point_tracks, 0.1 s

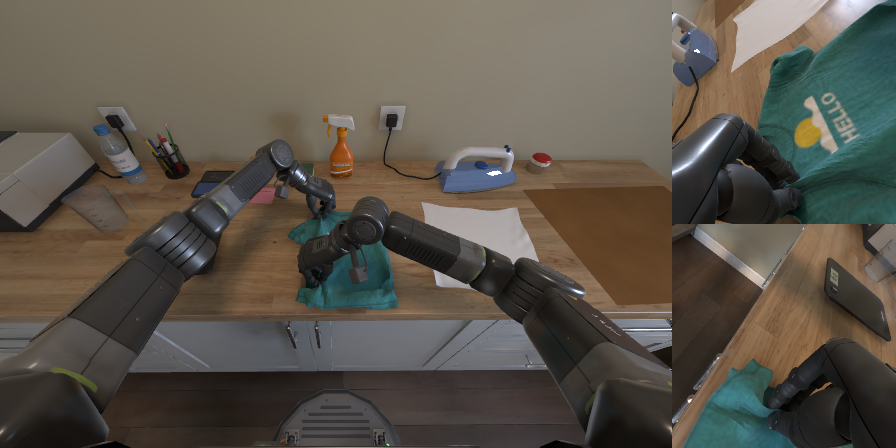R -44 133 600, 1 67 74, -100 -2 3, 0, tips 14 39 125, 22 52 126, 5 52 125, -13 47 122, -28 49 109. L -42 -26 743, 0 67 74, -100 7 -6, 0, tips 15 -38 125, 21 -53 126, 4 -52 125, -13 -47 122, -27 -49 109. Base. Head 0 48. Camera 1480, 0 -67 -74
0: (312.9, 248.4, 0.511)
1: (320.6, 278.5, 0.600)
2: (312.3, 278.2, 0.600)
3: (0.014, 0.039, 0.125)
4: (0.022, 0.052, 0.126)
5: (0.005, 0.052, 0.125)
6: (-0.013, 0.047, 0.122)
7: (-0.028, 0.049, 0.109)
10: (318.9, 182.3, 0.654)
11: (317.5, 214.5, 0.742)
12: (324.3, 214.1, 0.744)
13: (0.015, -0.038, 0.125)
14: (0.021, -0.053, 0.126)
15: (0.004, -0.052, 0.125)
16: (-0.013, -0.047, 0.122)
17: (-0.027, -0.049, 0.109)
base: (0.000, 0.000, 0.000)
head: (-0.001, 0.836)

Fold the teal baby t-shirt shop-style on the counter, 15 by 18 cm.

0: (315.6, 239.9, 0.491)
1: (323.1, 272.4, 0.579)
2: (314.5, 272.1, 0.580)
3: (0.018, 0.065, 0.114)
4: (0.020, 0.039, 0.121)
5: (0.004, 0.046, 0.123)
6: (-0.013, 0.048, 0.122)
10: (321.1, 173.0, 0.634)
11: (319.0, 207.0, 0.723)
12: (326.1, 206.6, 0.724)
13: (0.017, -0.063, 0.115)
14: (0.020, -0.038, 0.120)
15: (0.004, -0.046, 0.123)
head: (-0.004, 0.834)
